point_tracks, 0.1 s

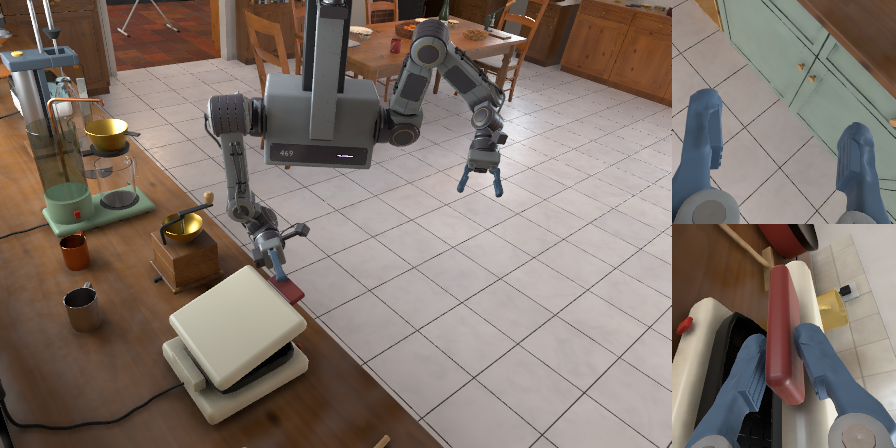R -117 120 1092, 34 70 -63, -10 -64 -76, 14. L 336 -81 1180, -18 94 -28, -98 -14 17, 72. Camera 1791, 9 -82 -56
0: (267.0, 238.8, 1.168)
1: (282.5, 282.8, 1.105)
2: (279.7, 274.2, 1.079)
10: (484.1, 142.3, 1.213)
11: (458.9, 185.9, 1.188)
12: (499.2, 190.9, 1.172)

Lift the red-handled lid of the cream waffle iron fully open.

0: (256.6, 223.4, 1.123)
1: (273.2, 266.3, 1.056)
2: (269.4, 261.7, 1.040)
10: (472.4, 162.5, 1.188)
11: (439.3, 205.2, 1.180)
12: (478.9, 214.7, 1.153)
